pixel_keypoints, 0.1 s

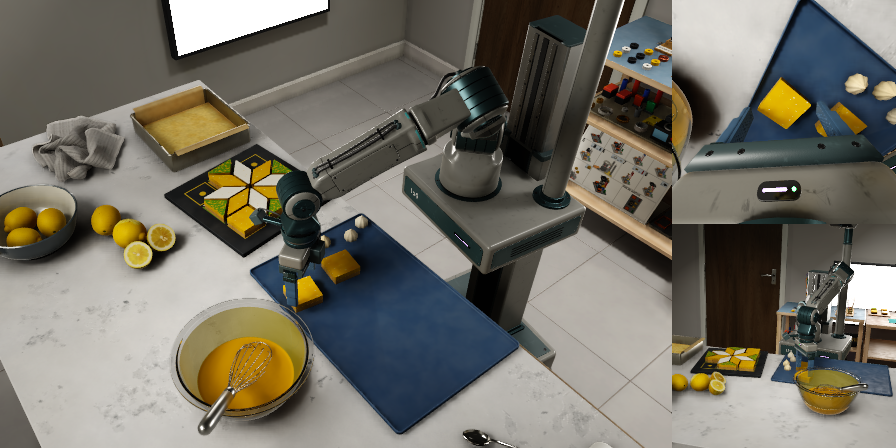R -69 115 1296, -1 74 67, 30 -64 71, 92. Base. Camera 1004, 1 -74 -67

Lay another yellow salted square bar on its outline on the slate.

R463530510455625510474566509 B500500500
